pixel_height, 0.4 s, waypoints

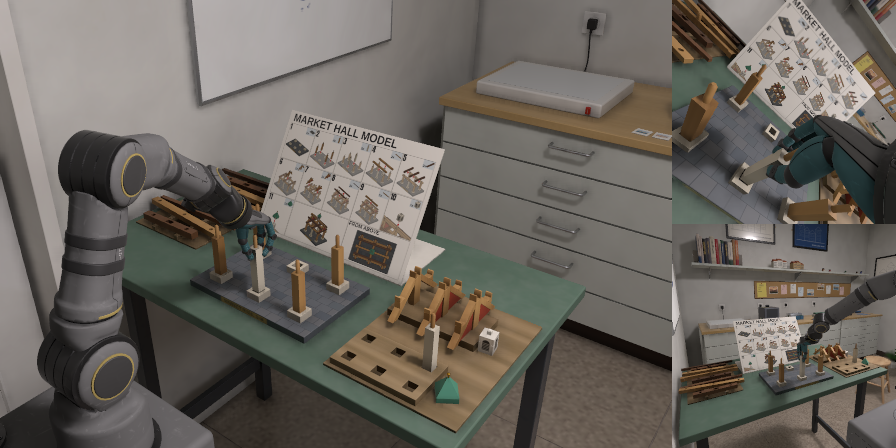R -160 681 1141, 0 100 4, 67 -3 74, 14, tips 13 25 104, 19 50 106, 3 52 105. Base. Camera 803, 0 48 88, 100 0 0

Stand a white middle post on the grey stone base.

R255258106500500500487t501512497i499491497m500497498 B500500500
